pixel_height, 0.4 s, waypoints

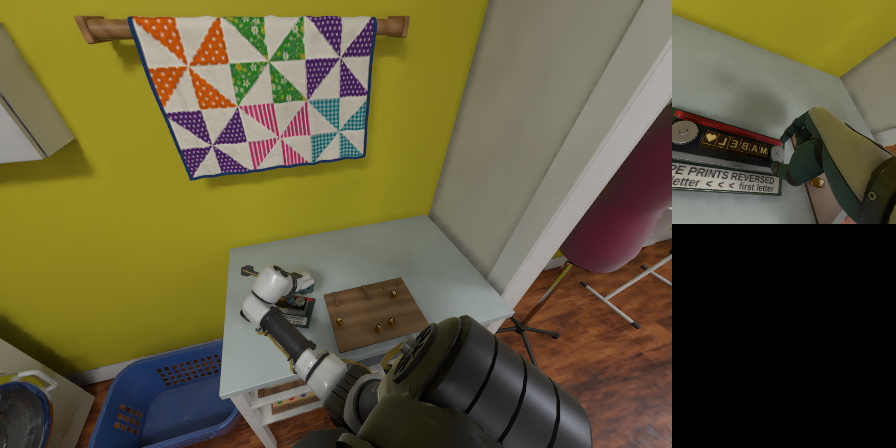R -123 692 496, 0 100 0, 43 0 90, 20, tips 14 22 124, 16 70 125, 6 45 63, -10 43 56, -22 41 52. Base. Head -50 39. Camera 771, 0 63 78, 100 0 0

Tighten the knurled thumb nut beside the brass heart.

R278290089500452500507t501494500i499506500m500499511r500500508l500499506 B500500500
